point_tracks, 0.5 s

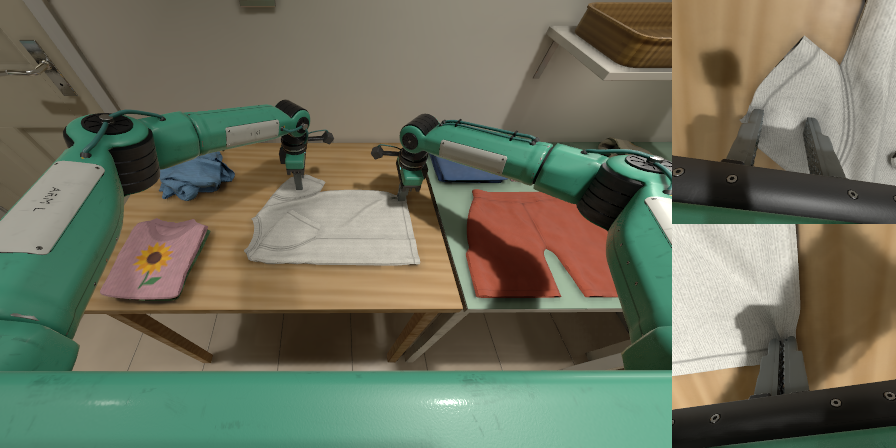R 191 -83 798, -1 61 80, -1 -80 61, 2. L -111 -133 836, -1 60 80, 1 80 -60, 40. Base. Head 0 53. Camera 603, 0 -60 -80
0: (410.0, 162.5, 0.703)
1: (401.2, 197.5, 0.791)
2: (400.1, 191.9, 0.805)
10: (294.4, 147.2, 0.740)
11: (298.1, 186.5, 0.818)
12: (299.4, 172.6, 0.854)
base: (0.000, 0.000, 0.000)
head: (-0.001, 0.921)

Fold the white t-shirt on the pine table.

0: (409.8, 163.6, 0.705)
1: (401.2, 198.7, 0.793)
2: (399.9, 192.4, 0.808)
10: (294.7, 148.5, 0.743)
11: (298.3, 187.1, 0.823)
12: (299.5, 174.0, 0.857)
head: (-0.003, 0.921)
